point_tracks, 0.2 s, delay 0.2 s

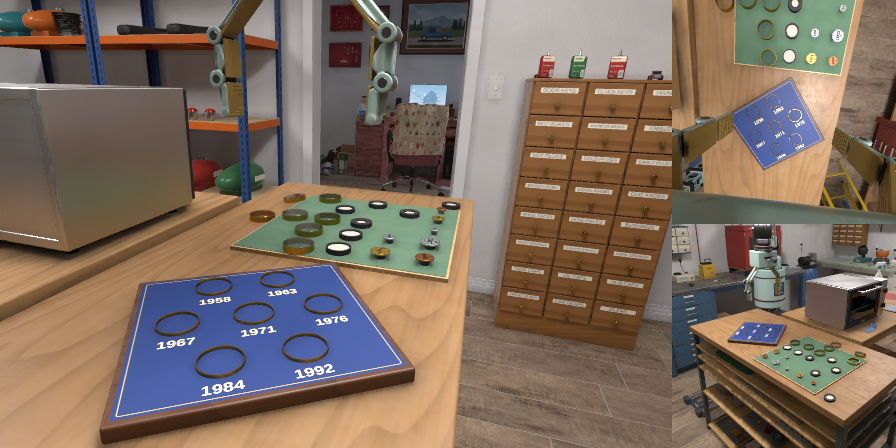R -45 -127 523, -3 95 30, 94 13 -32, 176. Base. Camera 1155, 2 -95 -31
0: (299.0, 12.4, 0.488)
1: (230.1, 115.9, 0.555)
2: (375.6, 124.1, 0.492)
base: (0.000, 0.000, 0.000)

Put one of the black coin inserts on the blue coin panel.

0: (301.8, 45.9, 0.517)
1: (237.1, 140.5, 0.586)
2: (374.9, 150.6, 0.523)
